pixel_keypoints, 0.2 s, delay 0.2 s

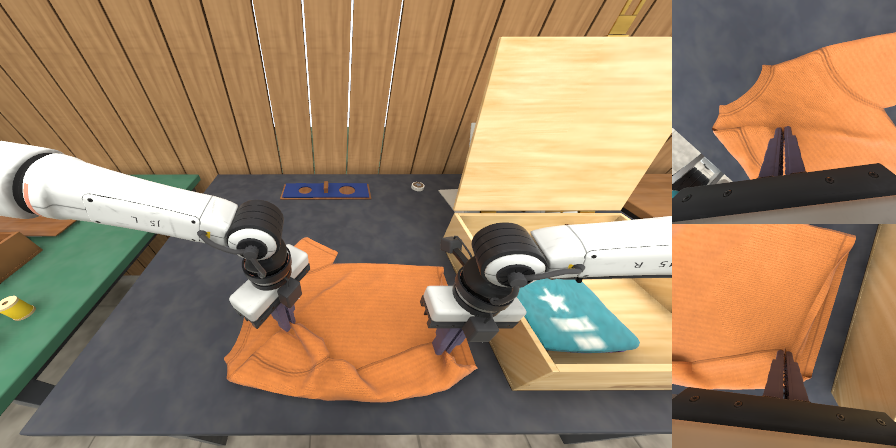R 205 237 434, 0 77 63, 100 0 0, 3. L -101 200 460, 0 74 67, 54 -56 63, 4. Base. Head 0 42. Camera 1287, 0 -74 -67

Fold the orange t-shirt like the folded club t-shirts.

R634629477605678481614678482 L440596500453638496447649504 B500500500 E501500
